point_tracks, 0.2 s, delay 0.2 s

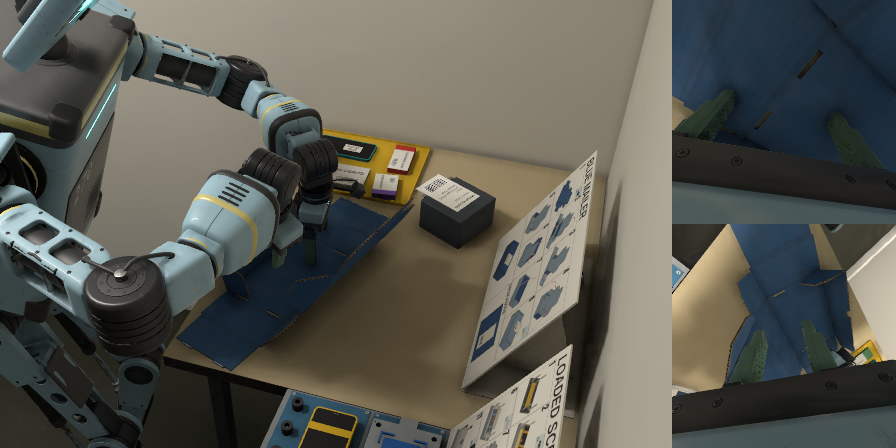R -115 45 1386, -8 55 83, -67 -64 36, 40. L -39 36 1712, 0 77 64, -19 62 -76, 105. Base. Camera 1131, 0 -77 -64
0: (268.8, 209.5, 1.287)
1: (279.0, 261.2, 1.376)
2: (256.3, 238.1, 1.397)
10: (315.1, 194.9, 1.635)
11: (309.7, 259.9, 1.664)
12: (322.3, 221.8, 1.759)
base: (0.000, 0.000, 0.000)

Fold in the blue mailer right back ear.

0: (291.7, 232.9, 1.257)
1: (296.2, 283.7, 1.347)
2: (287.1, 252.6, 1.375)
10: (315.4, 199.1, 1.643)
11: (309.9, 263.7, 1.672)
12: (322.2, 225.5, 1.766)
